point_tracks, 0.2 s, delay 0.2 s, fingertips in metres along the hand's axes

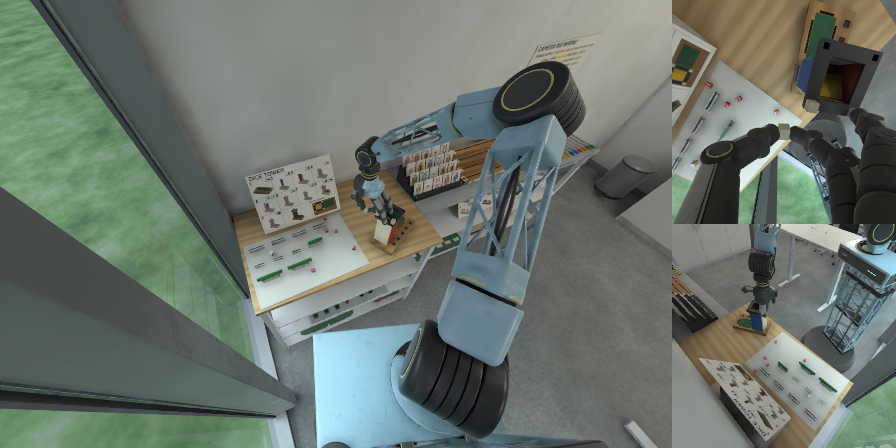R 128 -68 1084, 4 61 79, 86 38 -34, 9, tips 0 -17 174, 30 95 176, 0 15 176, -30 95 177. Camera 1086, 0 -60 -80
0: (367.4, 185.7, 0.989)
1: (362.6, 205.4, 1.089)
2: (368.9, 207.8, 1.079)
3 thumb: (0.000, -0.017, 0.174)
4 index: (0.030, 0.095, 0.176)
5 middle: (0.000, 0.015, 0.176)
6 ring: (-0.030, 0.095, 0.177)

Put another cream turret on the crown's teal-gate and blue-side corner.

0: (388.0, 174.7, 1.025)
1: (382.6, 195.1, 1.123)
2: (386.6, 197.1, 1.115)
3 thumb: (0.000, 0.010, 0.161)
4 index: (0.030, 0.094, 0.176)
5 middle: (0.000, -0.026, 0.152)
